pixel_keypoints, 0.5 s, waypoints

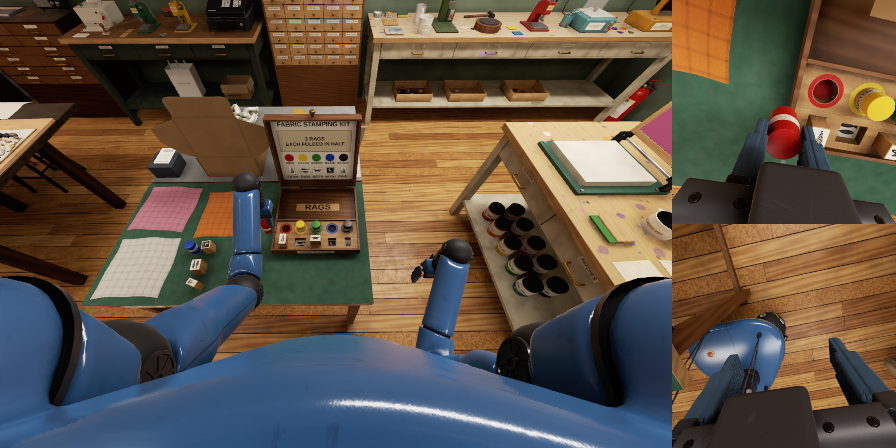R 331 195 804, 0 53 85, 100 0 0, 94. L -272 -1 866, 0 53 85, 100 -1 1, 35. Base. Head 0 58. Camera 1657, 0 -53 -85

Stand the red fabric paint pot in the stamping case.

R604561500 L438459527450488524439488524 B500500500 E501500
